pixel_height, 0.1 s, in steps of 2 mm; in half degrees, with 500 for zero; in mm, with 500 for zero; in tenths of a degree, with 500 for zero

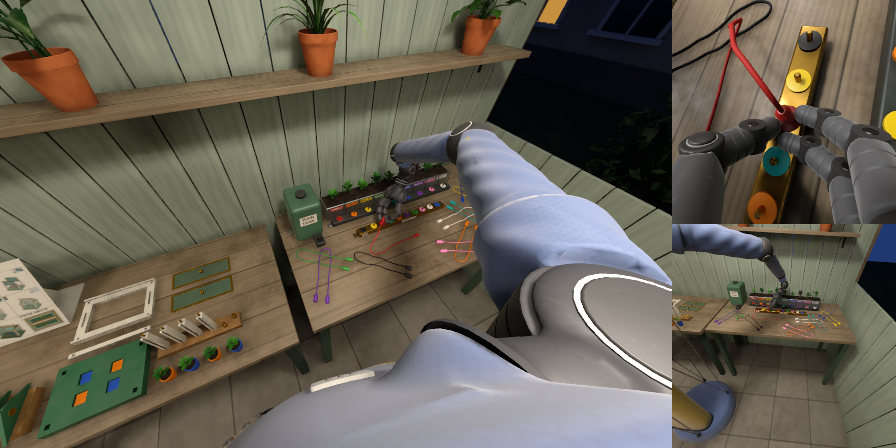R 249 842 774, -34 80 -49, -58 24 78, 5, tips 0 -15 175, 15 20 178, -15 4 173. Base. Camera 1735, 0 75 66, 100 0 0

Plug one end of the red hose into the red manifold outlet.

R385217448500500500521t500489502i500504500m500519505 B500500500
